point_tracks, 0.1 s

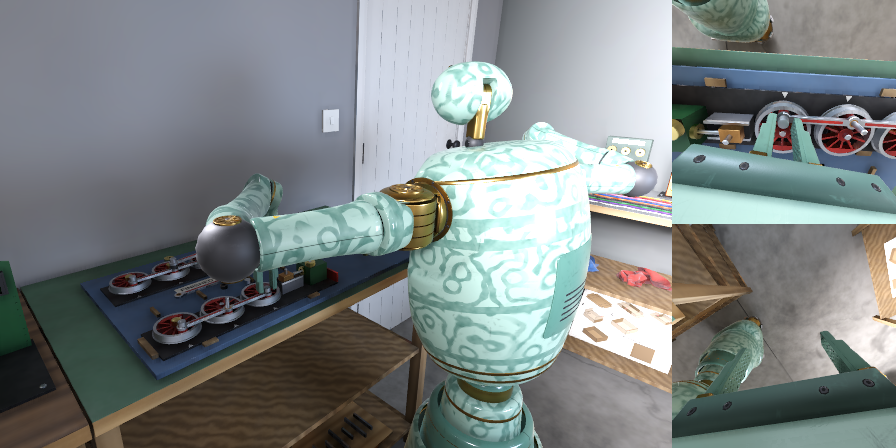R 618 -71 1346, -1 93 36, 88 -16 45, 98. L -156 136 933, -1 94 34, -82 19 -53, 22. Base. Camera 508, 1 -94 -33
0: (532.2, 164.6, 1.303)
1: (513.2, 203.6, 1.320)
2: (537.5, 198.5, 1.373)
10: (262.7, 233.9, 0.892)
11: (256.8, 286.2, 0.921)
12: (273.8, 281.3, 0.944)
base: (0.000, 0.000, 0.000)

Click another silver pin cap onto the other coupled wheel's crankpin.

0: (532.2, 164.6, 1.304)
1: (513.2, 203.6, 1.320)
2: (537.5, 198.5, 1.373)
10: (262.9, 231.4, 0.890)
11: (257.0, 283.9, 0.919)
12: (274.1, 279.0, 0.942)
